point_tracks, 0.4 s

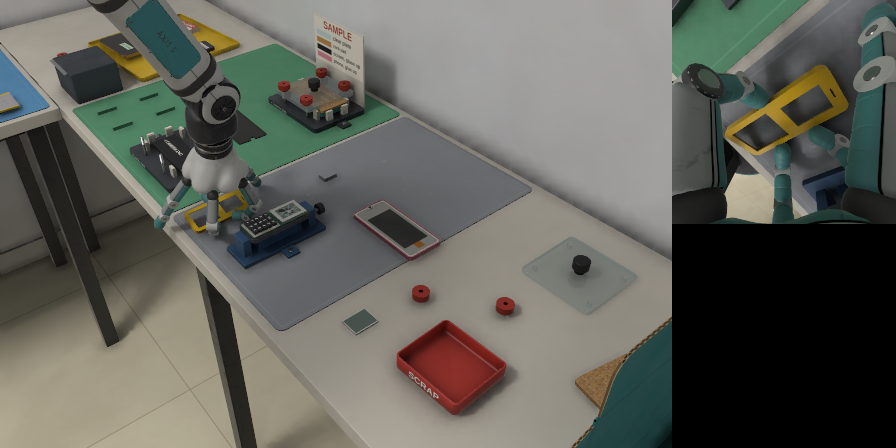R -204 -19 1152, -8 68 73, 60 62 -51, 51, tips 0 -35 137, 96 -31 142, 20 25 134, -21 26 135, -96 -31 142. Camera 706, -3 -78 -62
0: (213.9, 160.8, 1.064)
1: (207.6, 199.9, 1.170)
2: (228.3, 225.0, 1.134)
3: (0.000, -0.035, 0.137)
4: (0.096, -0.031, 0.142)
5: (0.020, 0.025, 0.134)
6: (-0.021, 0.026, 0.135)
7: (-0.096, -0.031, 0.142)

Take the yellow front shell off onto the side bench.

0: (212.3, 152.4, 1.055)
1: (205.1, 191.4, 1.163)
2: (228.0, 218.9, 1.123)
3: (0.000, -0.039, 0.141)
4: (0.096, -0.031, 0.143)
5: (0.024, 0.029, 0.140)
6: (-0.024, 0.030, 0.141)
7: (-0.096, -0.031, 0.143)
